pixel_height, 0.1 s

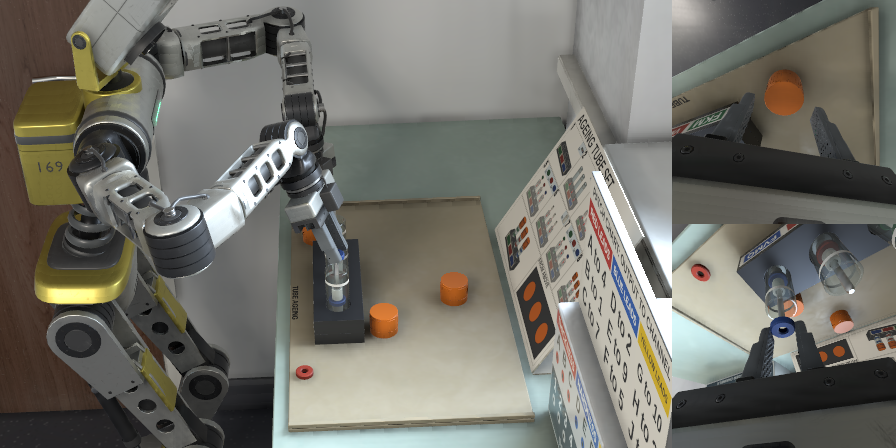R -34 1044 1512, 37 92 -11, 28 0 96, 26. L -79 1141 1785, 8 100 -6, 57 0 82, 66. Base. Camera 1214, -2 55 84, 100 3 0

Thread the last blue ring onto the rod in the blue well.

R336258151500500500496 L314210073 B500500500
